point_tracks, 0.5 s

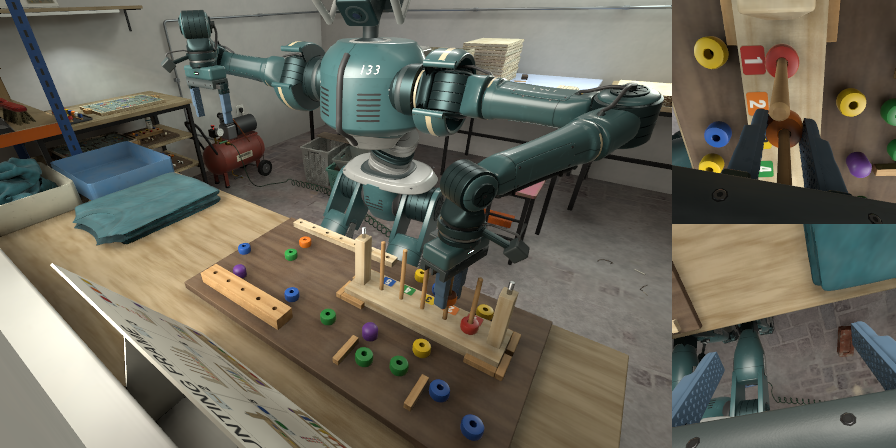R -323 -288 959, 3 85 52, -79 -30 53, 110. L 192 123 623, 2 85 52, -79 33 -51, 28. Base. Camera 530, -3 -85 -52
0: (202.8, 65.0, 0.896)
1: (228.3, 117.7, 0.925)
2: (198.3, 110.6, 0.994)
10: (457.7, 236.5, 0.560)
11: (437.9, 300.8, 0.611)
12: (455.6, 288.7, 0.635)
base: (0.000, 0.000, 0.000)

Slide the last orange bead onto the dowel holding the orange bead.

0: (202.8, 65.0, 0.896)
1: (228.3, 117.6, 0.925)
2: (198.3, 110.6, 0.994)
10: (457.3, 241.0, 0.565)
11: (435.5, 305.8, 0.613)
12: (457.2, 290.9, 0.643)
